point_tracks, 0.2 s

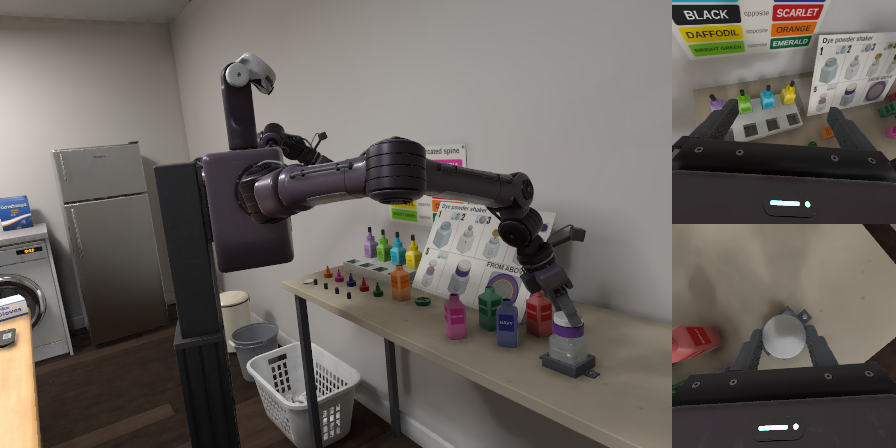R 468 182 930, 51 85 13, -6 19 -98, 51. L 34 -149 1564, 84 50 21, 21 7 -98, 110. Base. Camera 509, -9 -98 -18
0: (539.5, 263.1, 0.914)
1: (558.8, 306.2, 0.965)
2: (574.1, 319.7, 0.895)
10: (315.1, 160.6, 1.538)
11: (349.6, 178.6, 1.500)
12: (340.9, 179.6, 1.627)
base: (0.000, 0.000, 0.000)

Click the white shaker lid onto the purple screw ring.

0: (539.8, 263.2, 0.913)
1: (559.7, 307.2, 0.960)
2: (573.0, 318.9, 0.900)
10: (315.0, 160.5, 1.538)
11: (349.5, 178.6, 1.500)
12: (340.7, 179.6, 1.627)
